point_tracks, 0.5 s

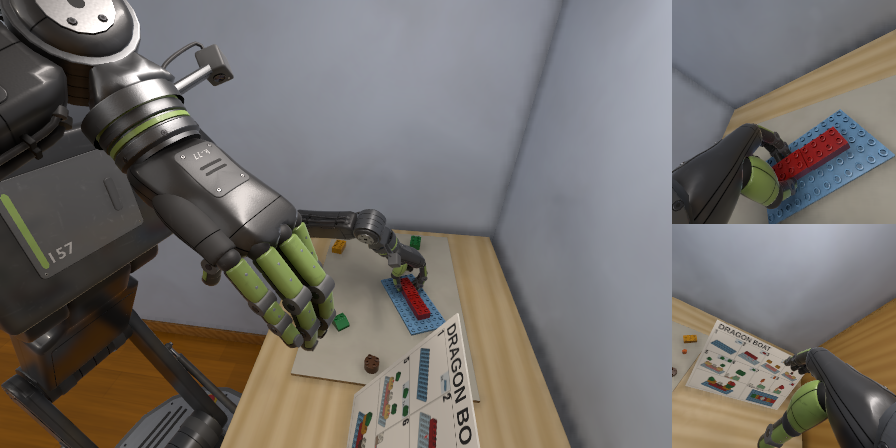R -64 61 296, 1 84 54, 91 22 -35, 96, tips 15 -12 123, 21 106 124, 4 106 125, -13 107 122, -28 104 102. L 187 163 877, 3 85 53, -97 16 -21, 25, tips 15 -27 124, 24 -68 125, 7 -68 124, -10 -43 56, -22 -42 51. Base. Camera 648, -1 -84 -54
0: (240.6, 164.3, 0.231)
1: (211.1, 273.8, 0.316)
2: (321.2, 311.8, 0.275)
3: (0.015, -0.012, 0.123)
4: (0.021, 0.106, 0.124)
5: (0.004, 0.106, 0.125)
6: (-0.013, 0.107, 0.122)
7: (-0.028, 0.104, 0.102)
10: (410.6, 248.0, 0.814)
11: (398.3, 286.8, 0.872)
12: (414.3, 283.3, 0.882)
13: (0.015, -0.027, 0.124)
14: (0.024, -0.068, 0.125)
15: (0.007, -0.068, 0.124)
16: (-0.010, -0.043, 0.056)
17: (-0.022, -0.042, 0.051)
base: (0.000, 0.000, 0.000)

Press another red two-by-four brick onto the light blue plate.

0: (242.7, 165.4, 0.231)
1: (212.5, 274.5, 0.316)
2: (322.7, 312.7, 0.276)
10: (409.1, 252.8, 0.822)
11: (399.0, 290.3, 0.883)
12: (409.6, 288.1, 0.889)
13: (0.018, -0.053, 0.115)
14: (0.022, -0.055, 0.121)
15: (0.006, -0.055, 0.120)
17: (-0.021, -0.041, 0.052)
